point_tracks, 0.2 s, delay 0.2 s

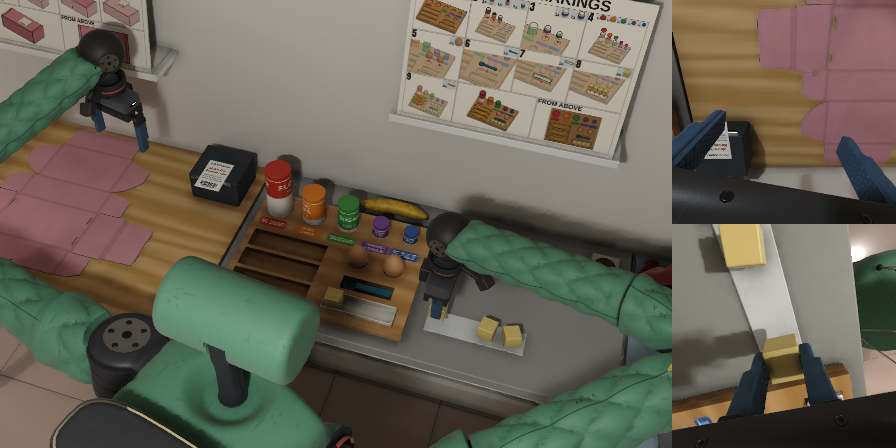R 206 164 1617, -1 68 73, -36 68 -64, 31. L -452 -187 1700, -1 68 73, -85 -39 35, 110. Camera 1359, 1 -68 -73
0: (444.2, 266.1, 1.529)
1: (441.4, 295.3, 1.633)
2: (434.4, 314.2, 1.600)
10: (109.5, 88.5, 1.612)
11: (97.6, 123.8, 1.723)
12: (144.4, 145.2, 1.677)

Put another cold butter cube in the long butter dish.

0: (393.2, 252.6, 1.523)
1: (393.0, 283.0, 1.626)
2: (386.1, 301.0, 1.595)
10: (109.7, 88.5, 1.612)
11: (97.8, 123.8, 1.723)
12: (144.6, 145.2, 1.677)
